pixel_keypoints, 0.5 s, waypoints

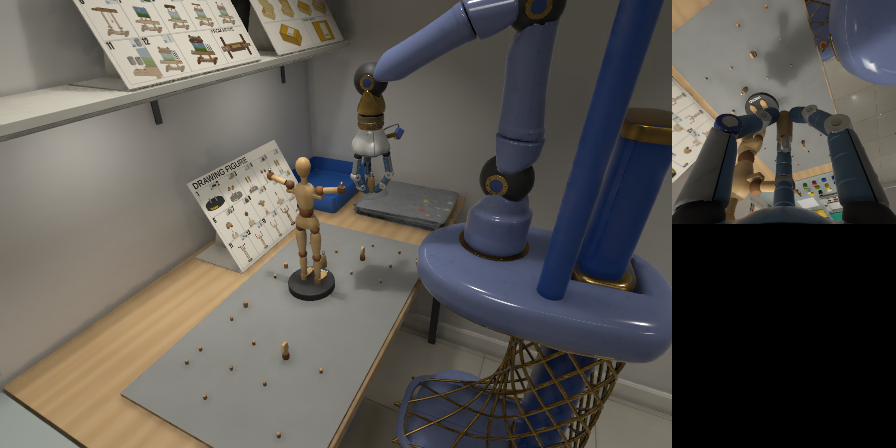R 85 -92 977, 4 87 50, 11 49 -86, 13, tips 0 -15 146, 13 8 146, -12 7 145. Base. Camera 1514, -3 -86 -50

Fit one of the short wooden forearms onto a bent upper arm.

R506326397507405398509409408t500508496i489493494m509494495
